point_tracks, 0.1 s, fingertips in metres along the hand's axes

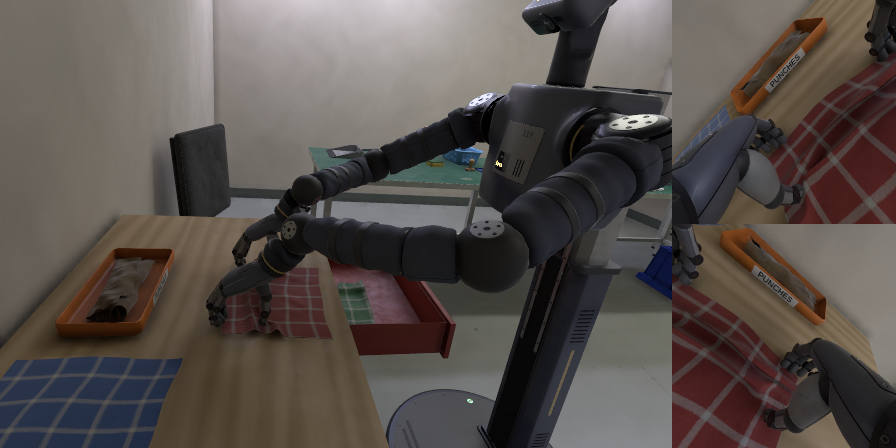R -188 103 981, -10 93 36, -99 -5 -16, 62, tips 15 8 124, 21 85 126, 4 85 126, -12 86 122, -27 85 110. L -181 180 782, -10 93 36, 99 12 -3, 62, tips 15 -9 124, 21 -85 125, 4 -86 125, -12 -86 122, -28 -88 109. Base. Camera 1279, 9 -93 -36
0: (259.5, 219.4, 0.937)
1: (274.8, 265.7, 0.987)
2: (240.6, 264.7, 0.974)
3 thumb: (0.015, 0.008, 0.124)
4 index: (0.021, 0.085, 0.126)
5 middle: (0.004, 0.085, 0.126)
6 ring: (-0.012, 0.086, 0.122)
7 little: (-0.027, 0.085, 0.110)
10: (243.0, 260.2, 0.739)
11: (262.6, 318.2, 0.781)
12: (221.2, 312.9, 0.783)
13 thumb: (0.015, -0.009, 0.124)
14 index: (0.021, -0.085, 0.125)
15 middle: (0.004, -0.086, 0.125)
16 ring: (-0.012, -0.086, 0.122)
17 little: (-0.028, -0.088, 0.109)
base: (0.000, 0.000, 0.000)

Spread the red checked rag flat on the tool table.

0: (259.3, 219.9, 0.938)
1: (274.7, 266.1, 0.988)
2: (240.7, 265.3, 0.975)
3 thumb: (0.016, 0.008, 0.124)
5 middle: (0.004, 0.084, 0.126)
7 little: (-0.028, 0.089, 0.109)
10: (243.1, 257.9, 0.737)
11: (265.3, 316.5, 0.779)
12: (218.5, 310.4, 0.782)
13 thumb: (0.015, -0.001, 0.124)
14 index: (0.021, -0.090, 0.125)
15 middle: (0.004, -0.090, 0.125)
16 ring: (-0.012, -0.091, 0.122)
17 little: (-0.028, -0.091, 0.108)
